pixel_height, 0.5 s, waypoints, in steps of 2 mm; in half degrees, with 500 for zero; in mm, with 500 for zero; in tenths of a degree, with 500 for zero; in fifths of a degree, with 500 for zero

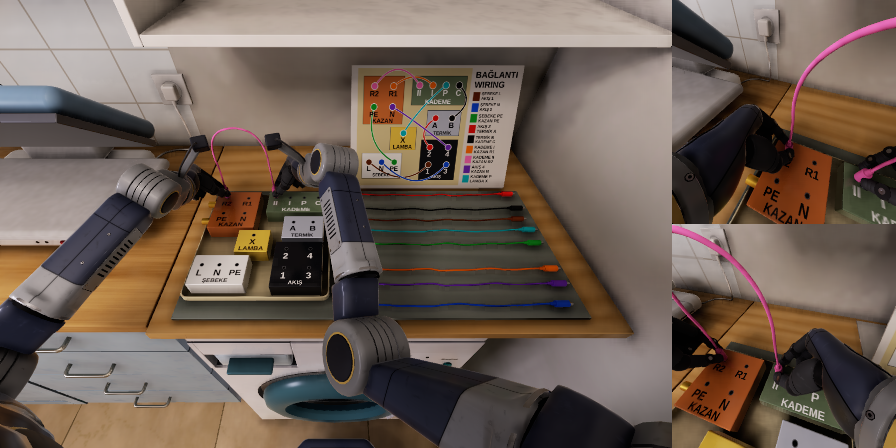R -137 478 536, -59 81 0, 0 0 100, 0, tips 16 37 124, 17 59 126, 6 45 63, -10 43 56, -22 42 51. L -264 476 530, 44 81 39, 64 2 -77, 0, tips 16 -37 124, 16 -58 125, 7 -45 62, -10 -43 56, -22 -42 51. Base. Head 0 48. Camera 1455, 0 75 67, 100 0 0

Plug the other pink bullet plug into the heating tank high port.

R277195480499500500500t503530486i504469484m500500500r500500500l500500500 L224194482500500500500t503472487i505527487m500500501r500501499l501500500 B500500500
